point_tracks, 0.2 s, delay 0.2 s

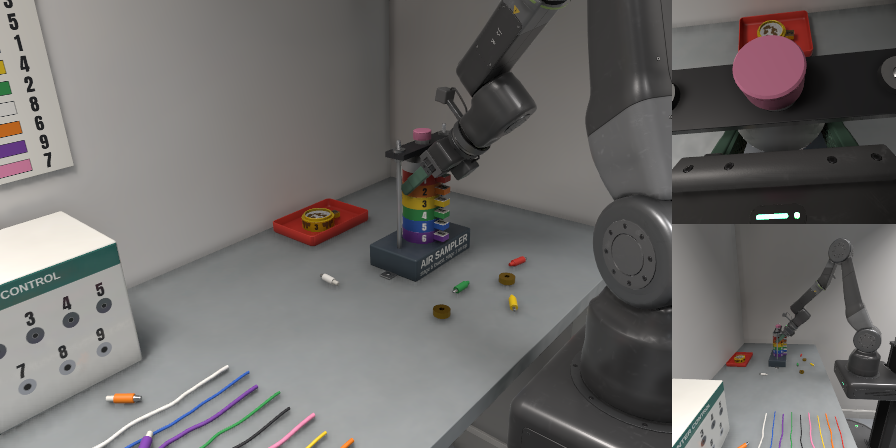R 158 -79 1074, -48 47 74, 69 -32 65, 72. Base. Camera 1323, -5 -91 -40
0: (461.8, 143.2, 0.985)
1: (405.1, 187.3, 1.044)
2: (434.8, 173.8, 1.103)
base: (0.000, 0.000, 0.000)

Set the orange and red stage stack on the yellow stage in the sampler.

0: (462.0, 143.6, 0.985)
1: (402.5, 188.7, 1.040)
2: (437.2, 173.1, 1.108)
